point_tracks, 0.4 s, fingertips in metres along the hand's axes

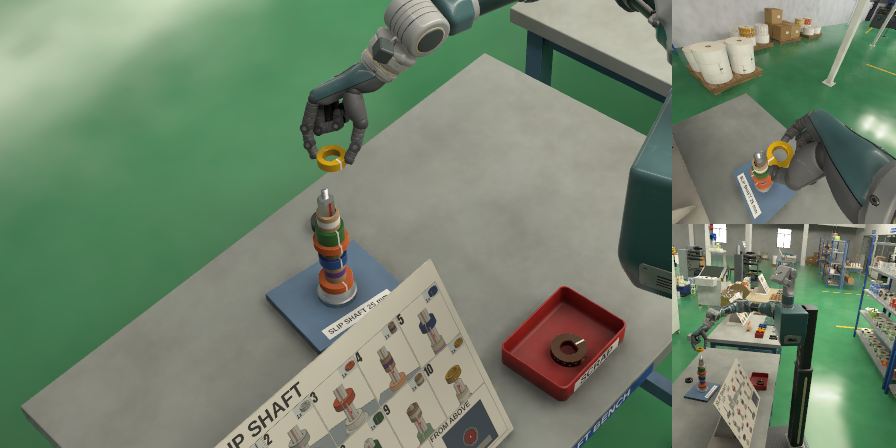R -6 -104 1618, -7 95 31, -95 -15 26, 24, tips 16 20 124, 16 73 125, 7 45 63, -10 43 56, -22 42 51. Base. Camera 1396, -8 -68 -73
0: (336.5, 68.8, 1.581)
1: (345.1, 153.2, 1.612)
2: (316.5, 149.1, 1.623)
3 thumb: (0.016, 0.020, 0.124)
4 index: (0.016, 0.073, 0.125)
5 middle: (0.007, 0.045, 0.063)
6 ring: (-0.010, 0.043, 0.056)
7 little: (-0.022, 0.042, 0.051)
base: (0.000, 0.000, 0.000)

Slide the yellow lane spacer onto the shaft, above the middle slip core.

0: (328.6, 100.9, 1.573)
1: (332.7, 184.2, 1.607)
2: (314.1, 181.4, 1.614)
3 thumb: (0.017, 0.037, 0.120)
4 index: (0.017, 0.057, 0.122)
7 little: (-0.021, 0.041, 0.052)
